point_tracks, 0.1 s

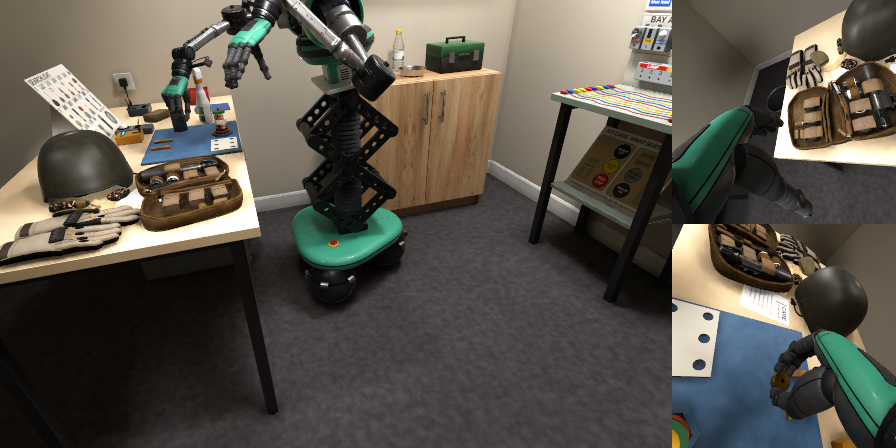R -542 -383 1398, 4 86 50, -21 50 -84, 19, tips 16 31 123, 23 64 125, 6 66 125, -10 43 56, -22 42 51. L -220 -368 989, 5 87 50, 69 -39 61, 96, tips 15 12 123, 21 -106 124, 4 -106 125, -12 -107 122, -28 -104 102. Base. Camera 1207, -5 -86 -51
0: (175.2, 81.0, 1.338)
1: (186.5, 114.6, 1.414)
2: (180.6, 117.5, 1.382)
3: (0.016, 0.031, 0.123)
4: (0.023, 0.064, 0.125)
5: (0.006, 0.066, 0.125)
6: (-0.010, 0.043, 0.056)
7: (-0.022, 0.042, 0.051)
10: (239.9, 24.8, 0.929)
11: (266.2, 74.2, 1.025)
12: (228.5, 81.8, 0.954)
13: (0.015, 0.012, 0.123)
14: (0.021, -0.106, 0.124)
15: (0.004, -0.106, 0.125)
16: (-0.012, -0.107, 0.122)
17: (-0.028, -0.104, 0.102)
base: (0.000, 0.000, 0.000)

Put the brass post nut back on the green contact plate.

0: (180.5, 65.9, 1.333)
1: (189.7, 101.1, 1.403)
2: (188.1, 102.6, 1.382)
3: (0.016, 0.038, 0.122)
4: (0.023, 0.061, 0.124)
5: (0.006, 0.061, 0.123)
6: (-0.010, 0.042, 0.056)
7: (-0.021, 0.042, 0.051)
10: (240.0, 24.9, 0.930)
11: (266.3, 74.2, 1.025)
12: (228.6, 81.8, 0.954)
